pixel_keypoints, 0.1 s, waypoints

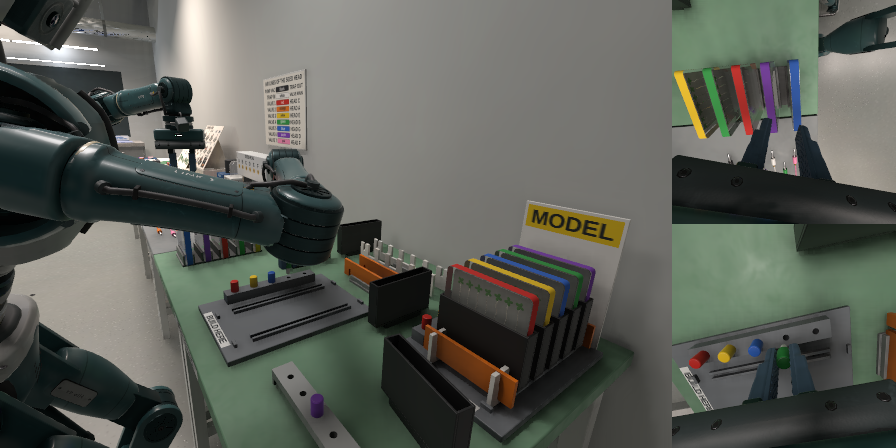R -104 82 735, -1 96 27, 84 -14 53, 14. L -390 -120 877, -2 96 28, -97 6 -26, 30. Base. Camera 358, 1 -96 -28

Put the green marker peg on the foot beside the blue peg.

R450476508447556514455554504 L344357501339429500359428500 B499500500
